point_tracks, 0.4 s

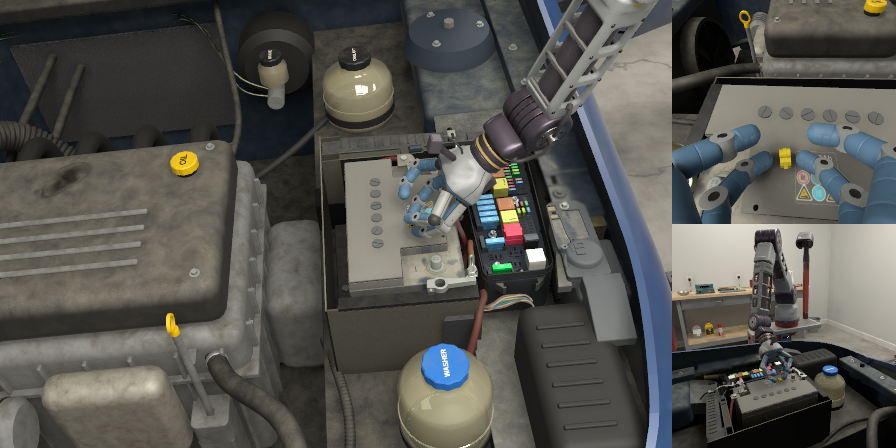R 118 -15 1194, -68 56 48, -9 -71 70, 38, tips 18 -27 131, 18 27 131, -18 20 147, -18 -20 147. Camera 889, -11 -69 -72
0: (466.5, 169.3, 1.137)
1: (412.1, 226.7, 1.174)
2: (406.4, 201.4, 1.214)
3: (0.018, -0.027, 0.131)
4: (0.018, 0.027, 0.131)
5: (-0.018, 0.020, 0.147)
6: (-0.018, -0.020, 0.147)

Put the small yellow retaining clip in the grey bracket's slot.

0: (463.8, 167.0, 1.137)
1: (411.8, 226.5, 1.174)
2: (404.9, 201.2, 1.215)
4: (0.018, 0.028, 0.131)
6: (-0.018, -0.020, 0.146)
